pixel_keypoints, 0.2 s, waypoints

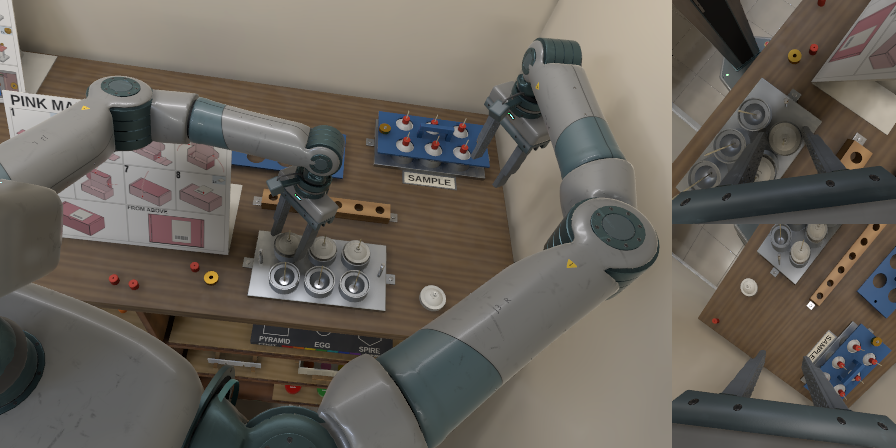R 309 -115 982, -11 53 84, -44 -78 44, 67. L -102 39 1037, -31 65 70, -65 -68 34, 67. Base. Camera 950, 12 -54 -84

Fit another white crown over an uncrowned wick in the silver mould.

R676351500 L467454471439493474465536473 B500499500
